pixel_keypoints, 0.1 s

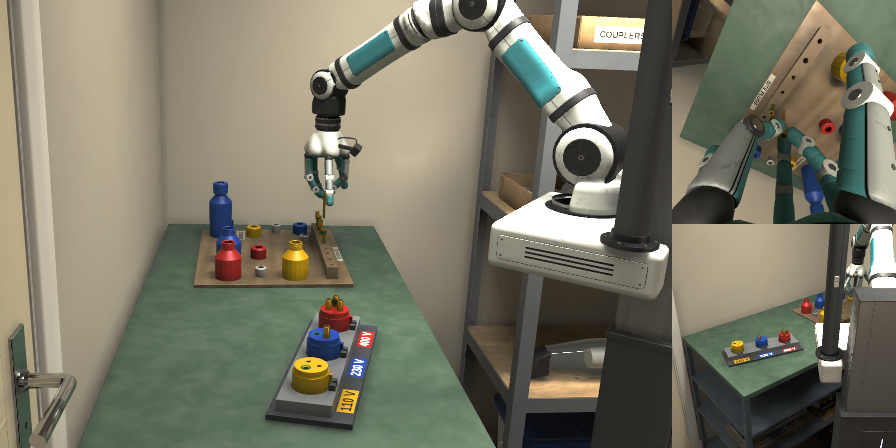R -27 -76 1745, -5 96 28, -98 -10 17, 4, tips 0 -10 146, 99 -32 140, 6 8 146, -6 9 147, -92 -30 144. Base. Camera 581, 4 -96 -27

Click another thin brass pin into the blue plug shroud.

R491378464498457463480454465t500530476i497501502m484478479r517475477l503501502 B500500500
